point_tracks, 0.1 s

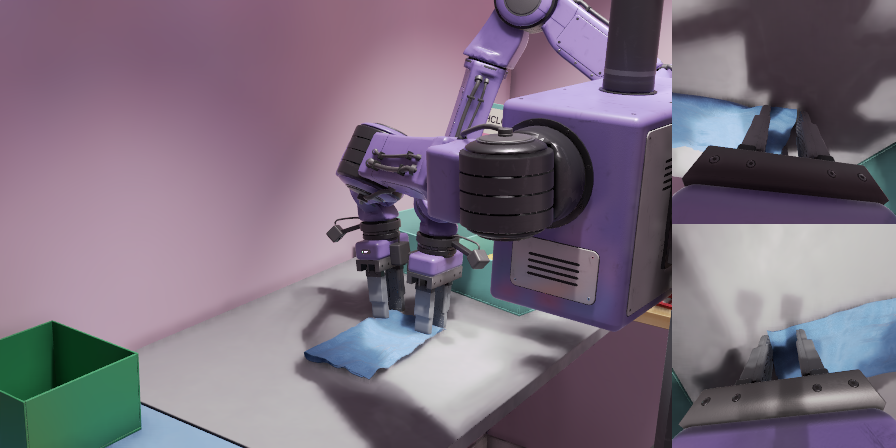R 157 163 1590, -5 97 25, -61 16 -78, 35. L 90 143 1648, 11 98 15, 61 -18 77, 38. Base. Camera 625, 2 -96 -29
0: (435.7, 251.7, 1.561)
1: (438.7, 317.3, 1.612)
2: (420.9, 325.4, 1.569)
10: (380.8, 237.9, 1.631)
11: (397.2, 302.4, 1.671)
12: (378.0, 310.7, 1.626)
base: (0.000, 0.000, 0.000)

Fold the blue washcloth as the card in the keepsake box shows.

0: (434.9, 253.6, 1.561)
1: (437.3, 319.5, 1.610)
2: (420.6, 326.9, 1.571)
10: (380.6, 239.8, 1.632)
11: (395.9, 305.0, 1.668)
12: (378.6, 312.2, 1.628)
